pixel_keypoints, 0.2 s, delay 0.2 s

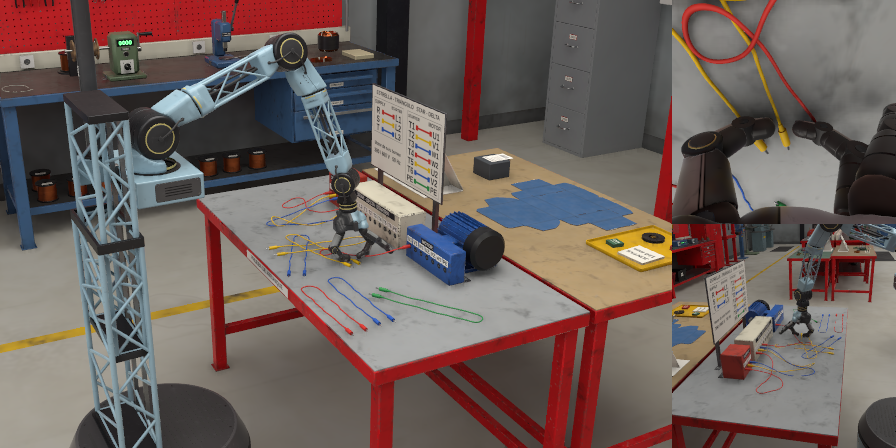R 60 119 2932, 10 94 34, 94 -20 28, 21, tips 0 -23 158, 30 125 157, 0 21 160, -30 125 157. Camera 1222, 0 -93 -38

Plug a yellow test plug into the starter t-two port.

R514503501509554500523550501t500500500i500500500m500500500r500500500
